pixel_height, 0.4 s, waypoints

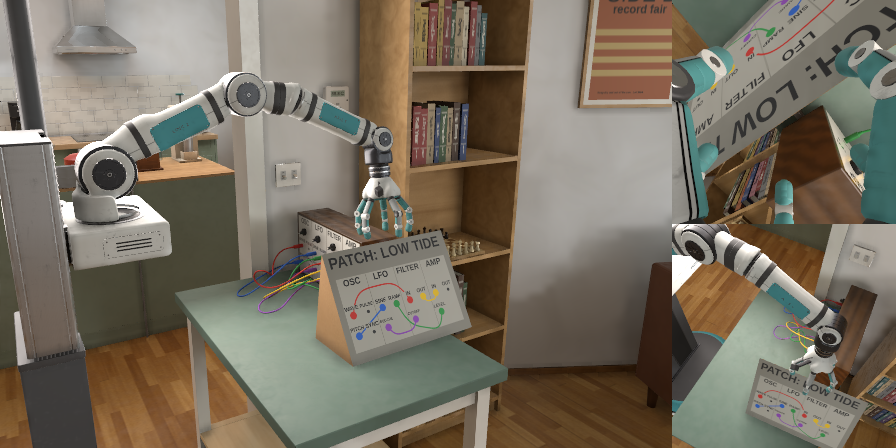R 133 440 1523, 8 99 -13, -48 16 87, 124, tips 0 -71 147, 67 -21 147, 41 57 147, -41 57 147, -66 -22 147. Base. Camera 735, 0 27 96, 100 1 0

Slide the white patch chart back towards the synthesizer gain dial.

R386232287497494499501t500500500i500500500m500500500r500500500l500500500 B500500500
